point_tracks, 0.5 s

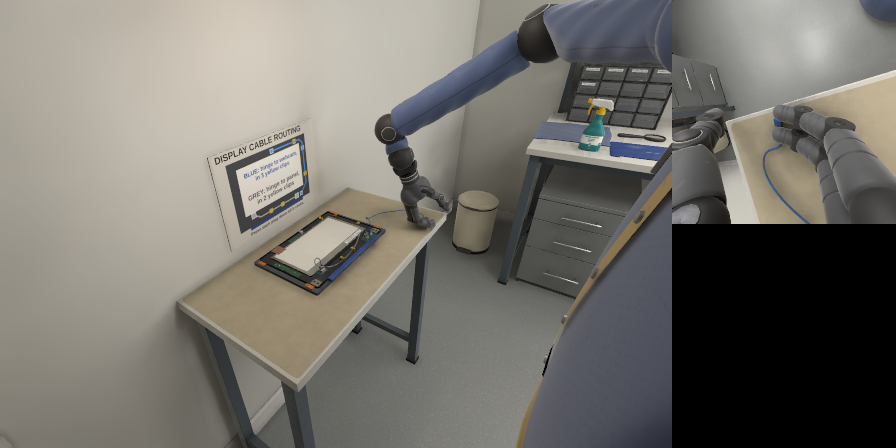R 318 -7 1195, 45 76 48, -77 60 -23, 64, tips 0 -91 176, 15 -4 167, -15 -5 167. Base. Camera 1468, -5 -85 -52
0: (415.8, 193.3, 1.138)
1: (436.1, 213.9, 1.204)
2: (418.9, 228.4, 1.185)
3: (0.000, -0.091, 0.176)
4: (0.015, -0.004, 0.167)
5: (-0.015, -0.005, 0.167)
base: (0.000, 0.000, 0.000)

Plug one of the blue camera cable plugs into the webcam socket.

0: (414.6, 193.2, 1.147)
1: (438.5, 216.7, 1.192)
2: (415.2, 229.3, 1.191)
4: (0.015, -0.002, 0.166)
5: (-0.015, 0.010, 0.174)
